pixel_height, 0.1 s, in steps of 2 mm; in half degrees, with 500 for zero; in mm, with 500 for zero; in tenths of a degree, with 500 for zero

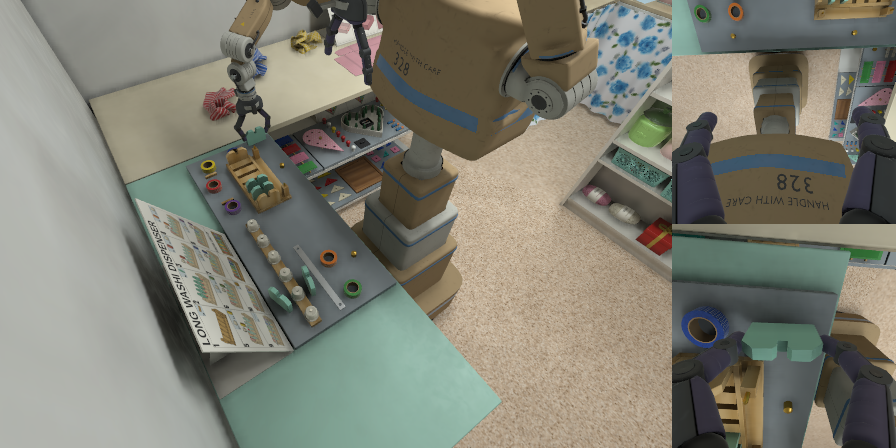R -285 804 1019, -1 100 0, 81 1 59, 66, tips 0 -43 146, 0 39 146. L 25 396 740, 0 100 0, -56 0 83, 126, tips 0 75 146, 0 -74 147. Base. Camera 1675, 0 80 61, 100 0 0

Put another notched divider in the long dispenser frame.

R253126449500500500485t500518497i500475495 L346062640 B500500500
